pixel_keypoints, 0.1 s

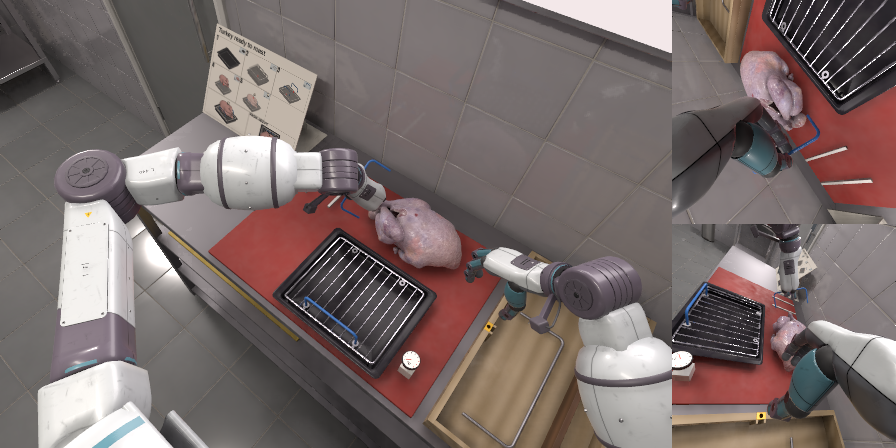R 321 145 849, -1 56 83, -48 -73 49, 77, tips 21 9 153, 30 107 155, 6 107 154. L 53 -100 1044, -15 -32 93, -83 -48 -30, 0, tips 21 -46 153, 29 -66 154, 6 -67 155. Base. Camera 986, 1 -56 -83

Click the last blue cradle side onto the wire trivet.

R672561500668633498635572502t500500500i500500500m500500500 L530483485521451484525456482t502482494i500510496m501505498 B500500500
